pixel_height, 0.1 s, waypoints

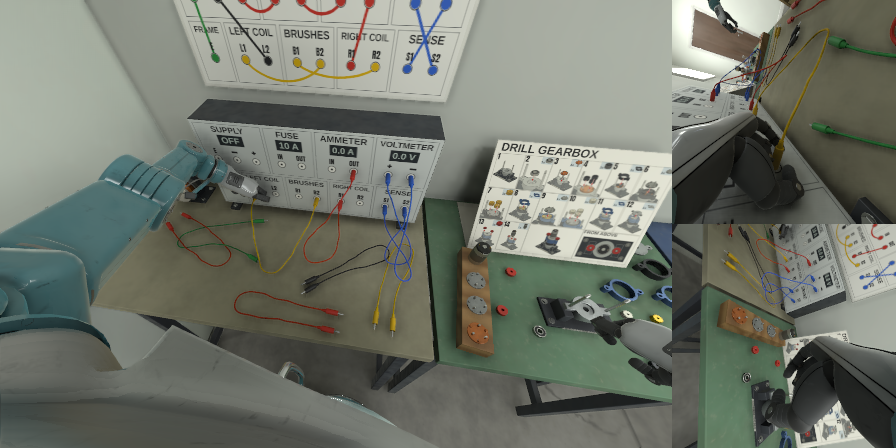R 468 455 104, 35 92 19, -47 0 88, 11, tips 18 28 106, 17 66 108, 6 43 74. L -244 562 571, 15 88 46, -95 -1 33, 14, tips 18 -27 104, 19 -68 108, 6 -44 69. Base. Head 21 51. Camera 617, 0 77 64, 100 0 0

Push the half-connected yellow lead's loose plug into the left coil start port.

R619350163500498500499t500500500i500500499m500500500 L257197054501500500506t500504502i499498500m500500504 B500499500
